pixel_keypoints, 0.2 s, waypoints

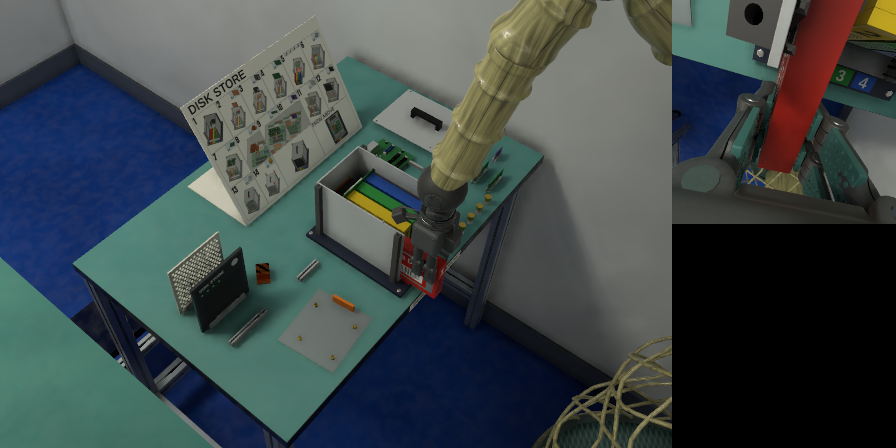R 184 82 1357, 1 63 78, 64 -60 48, 26. Base. Camera 1187, 0 -64 -77

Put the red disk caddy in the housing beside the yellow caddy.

R589494507579555512585546503 B500500501
